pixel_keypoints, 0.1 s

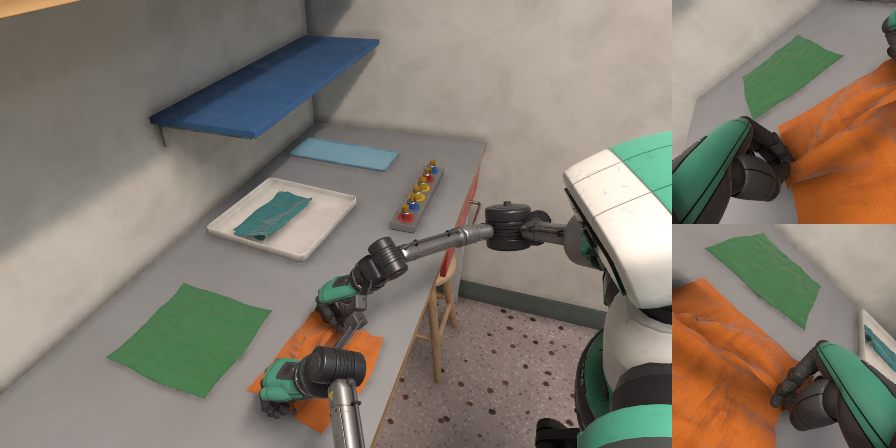R 1 214 991, 5 83 55, -92 -18 35, 0, tips 11 53 115, 20 37 120, 3 60 124, -12 47 122, -28 84 110. L -73 309 839, 5 75 66, 89 27 -38, 0, tips 15 -52 119, 22 -59 125, 4 -56 125, -12 -52 122, -28 -54 109. Base. Camera 760, -5 -83 -56

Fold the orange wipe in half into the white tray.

R497579492t510524483i498483488m501487494r500500500l500500500 L449696494t508466474i497529485m501514493r500500500l500499500
